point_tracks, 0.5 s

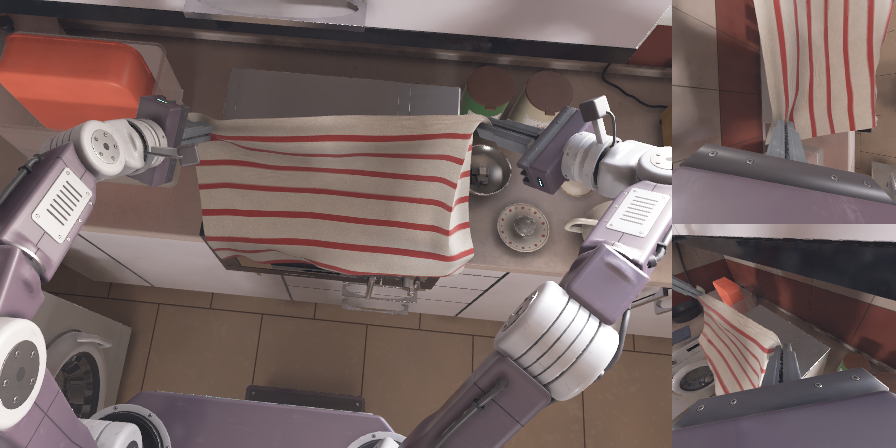R 229 -144 830, -60 -37 71, 66 -73 17, 2. L -208 -143 855, 28 -26 93, -31 89 34, 3. Camera 2122, 0 -32 -95
0: (558.3, 149.1, 0.745)
1: (483.0, 132.4, 0.828)
2: (492.0, 122.0, 0.832)
10: (155.9, 140.0, 0.744)
11: (198.9, 137.7, 0.859)
12: (202.3, 123.9, 0.851)

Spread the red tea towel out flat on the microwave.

0: (535.7, 135.7, 0.834)
1: (474.6, 110.2, 0.913)
2: (483.6, 104.2, 0.918)
10: (176.8, 115.4, 0.820)
11: (213.3, 115.0, 0.935)
12: (216.2, 103.6, 0.928)
